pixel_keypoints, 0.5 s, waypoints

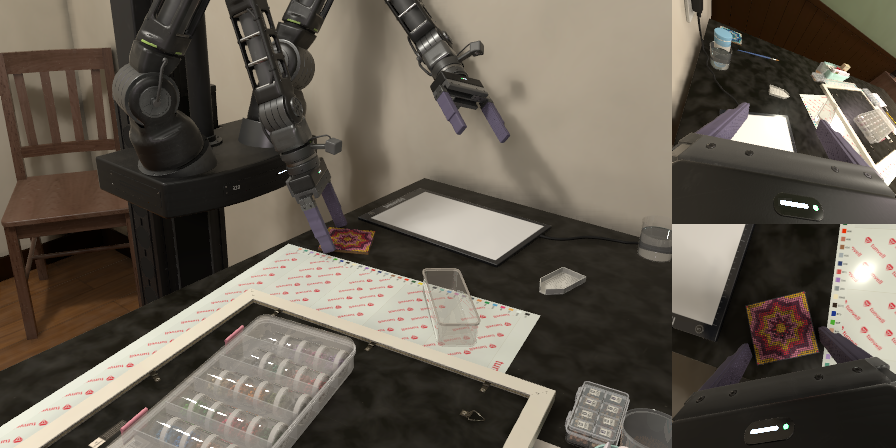R -4 18 1304, 38 87 31, -20 40 -89, 110. L 294 -188 1310, 28 79 -54, -84 -7 -53, 110. Camera 567, 0 -91 -41

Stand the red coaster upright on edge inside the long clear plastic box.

R474433501502496494491531508 L621300500620353500666367500
